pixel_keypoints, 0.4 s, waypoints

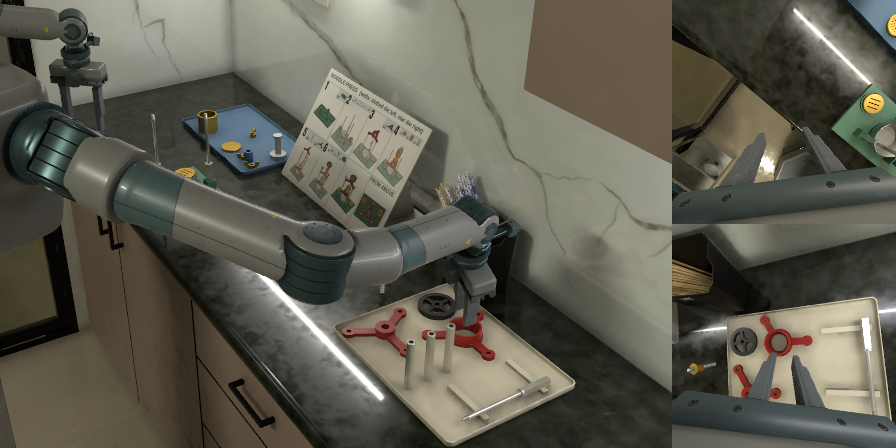R 243 165 1732, 6 65 75, 32 70 -64, 28. L -629 -247 2311, -2 85 53, 99 9 -12, 67. Base. Camera 1140, 1 -85 -52

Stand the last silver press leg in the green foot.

R690644456686702450705724446 L245286500 B500500500
